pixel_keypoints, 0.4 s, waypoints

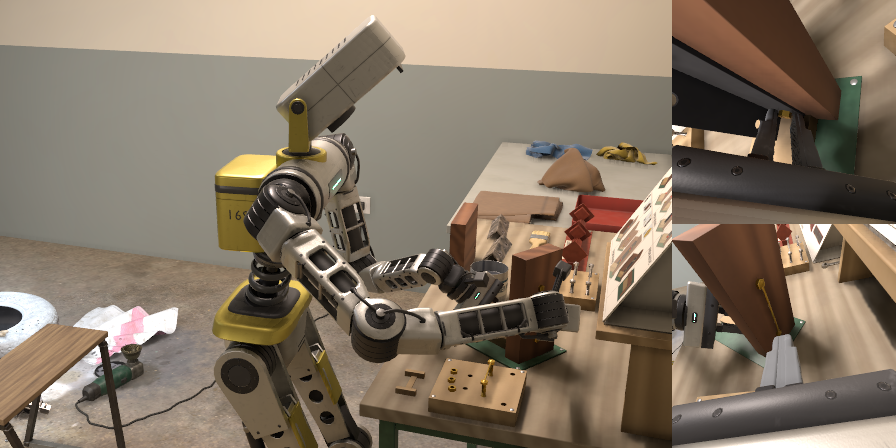R 405 181 1592, 25 16 96, 96 8 -26, 0. L 374 217 1754, 79 61 4, -59 78 -18, 17. Base. Camera 1667, 0 -94 -33

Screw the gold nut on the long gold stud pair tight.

R709634500 L646580509670658498682645503 B500500500
